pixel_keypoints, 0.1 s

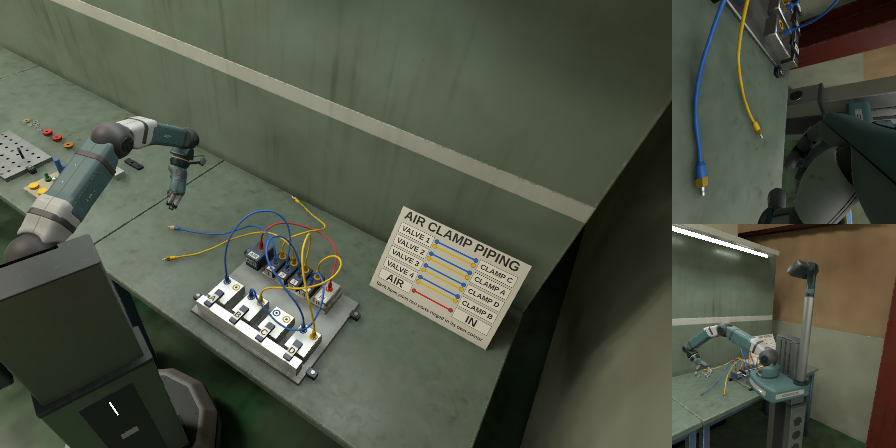R -584 -70 1475, -58 68 45, 30 69 -66, 16, tips 17 25 106, 17 69 108, 6 43 74. Base. Camera 1156, 9 -71 -70

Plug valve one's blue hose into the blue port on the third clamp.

R347433502t500500500i500500500m500500500 B500500500
